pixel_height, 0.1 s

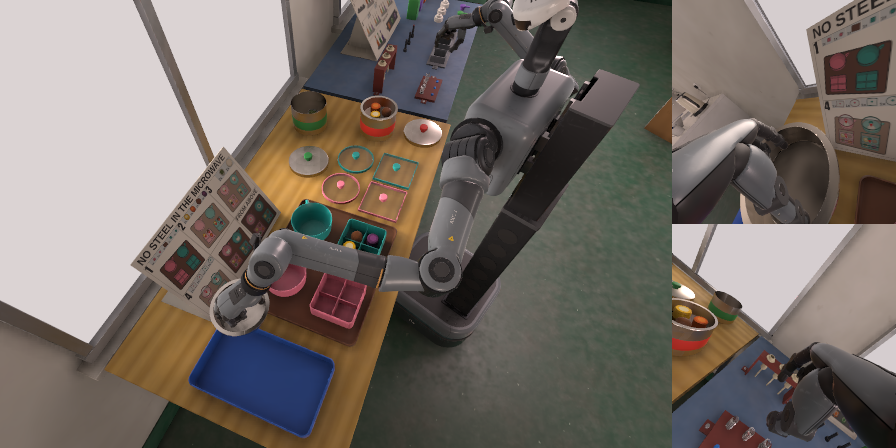R 416 790 1361, -23 97 9, -91 -25 33, 26, tips 17 17 123, 26 76 125, 6 43 74, -13 41 66. L -241 852 318, -1 100 1, 87 0 49, 58, tips 16 5 124, 28 -94 126, 6 -43 75, -13 -40 67. Base. Camera 1026, -1 83 56, 100 1 0

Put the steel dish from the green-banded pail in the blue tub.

R444045236500500500501t500500500i500500500m500500500r500500500 L230333168499489500522t499515495i501487496m500500500r500500499 B500500500
